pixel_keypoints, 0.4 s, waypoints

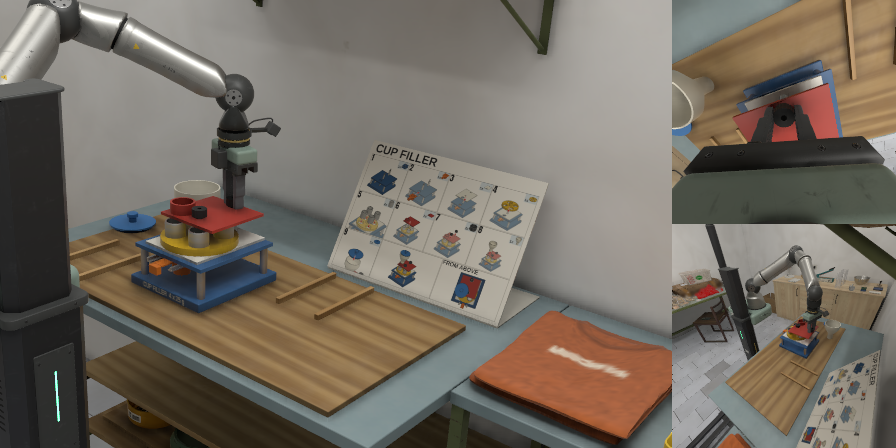R -211 -49 1842, -5 93 36, 58 32 -75, 28. Base. Camera 1590, 5 -93 -35

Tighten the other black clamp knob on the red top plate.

R397380500391457502403470497 B500500500
